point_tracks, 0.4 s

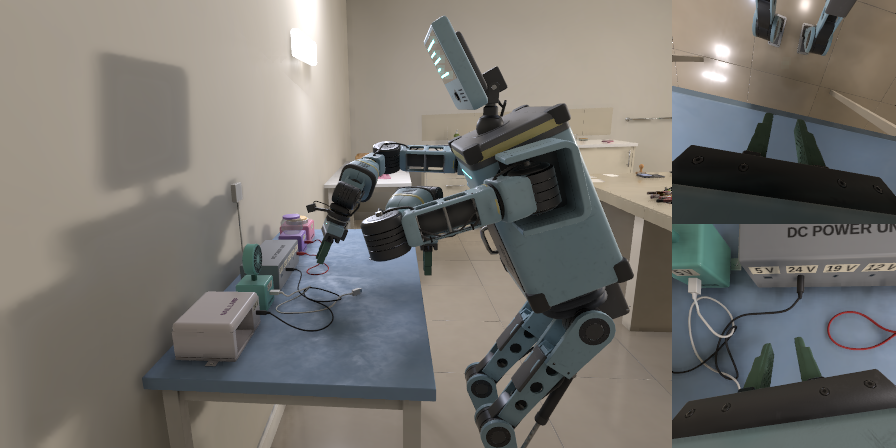R -48 104 1380, -38 91 18, -11 -24 97, 30. L 266 130 1309, 5 97 24, -11 25 -96, 30. Base. Camera 519, -4 -97 -24
0: (334.3, 221.2, 1.359)
1: (320.1, 259.4, 1.356)
2: (318.8, 254.4, 1.404)
10: (426.5, 227.9, 1.280)
11: (427.1, 270.8, 1.285)
12: (425.7, 264.9, 1.334)
base: (0.000, 0.000, 0.000)

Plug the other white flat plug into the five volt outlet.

0: (344.3, 223.9, 1.332)
1: (339.1, 265.1, 1.327)
2: (333.5, 260.2, 1.373)
10: (430.1, 229.3, 1.264)
11: (430.9, 272.8, 1.268)
12: (429.3, 266.8, 1.317)
